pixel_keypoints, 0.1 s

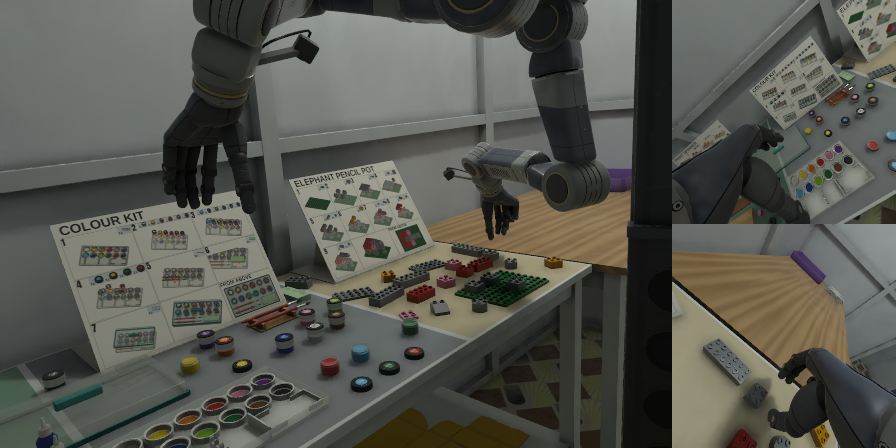R 429 22 1372, 8 97 21, 66 -21 72, 44, tips 15 17 124, 23 76 125, 7 77 125, -10 40 66, -21 39 60. L -140 -29 637, 9 97 21, 65 10 -75, 96, tips 15 12 123, 21 -106 124, 4 -106 125, -13 -107 122, -28 -104 102. Base. Camera 422, -9 -97 -21

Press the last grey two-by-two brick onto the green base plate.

R652452510645521510660513509t500500500i500500500m500500500r500500500l500501500 L374316500t500500500 B500500500
